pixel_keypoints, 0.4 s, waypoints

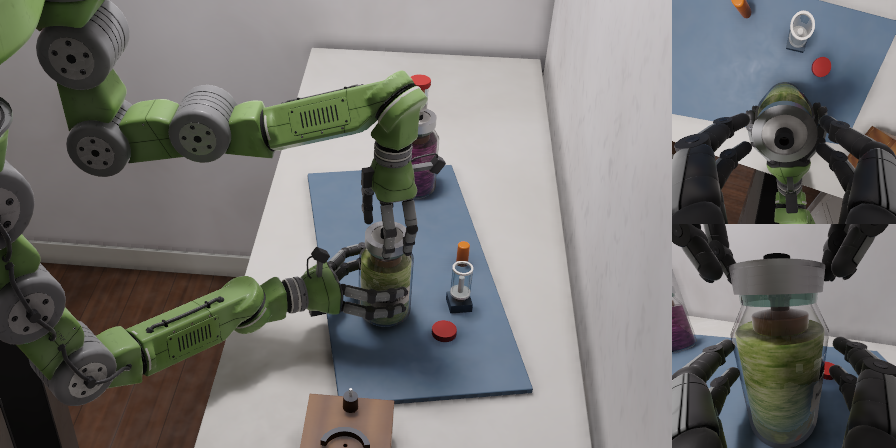R 83 92 1588, 93 -16 32, 35 57 -74, 110, tips 18 -63 147, 18 63 147, -18 63 147, -18 -63 147. L 87 14 1533, -2 79 61, 28 59 -76, 78, tips 19 47 146, 18 -47 147, -18 -47 146, -18 48 147. Base. Camera 1143, 0 -79 -61

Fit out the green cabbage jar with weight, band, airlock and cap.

R465599493516544494545617491t500500500i500500500m500501500r500500500 L554400487561517486541463489t500500500i500500500m500499500r500500500 B500500500
